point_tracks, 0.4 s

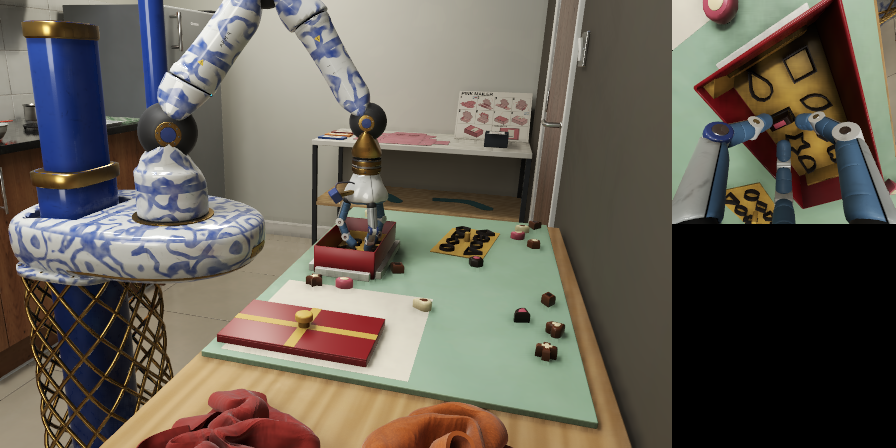R 60 38 1149, -2 96 28, -26 -28 92, 31, tips 0 -24 147, 20 12 146, -21 11 147. Base. Camera 424, 2 -96 -29
0: (365.0, 185.4, 1.115)
1: (367.1, 244.8, 1.126)
2: (359.6, 237.3, 1.173)
3: (0.000, -0.024, 0.147)
4: (0.020, 0.012, 0.146)
5: (-0.021, 0.011, 0.147)
base: (0.000, 0.000, 0.000)

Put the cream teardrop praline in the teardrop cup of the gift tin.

0: (380.9, 169.9, 1.053)
1: (377.8, 233.1, 1.061)
2: (376.8, 225.9, 1.110)
3: (0.000, -0.023, 0.147)
4: (0.020, 0.011, 0.146)
5: (-0.021, 0.011, 0.146)
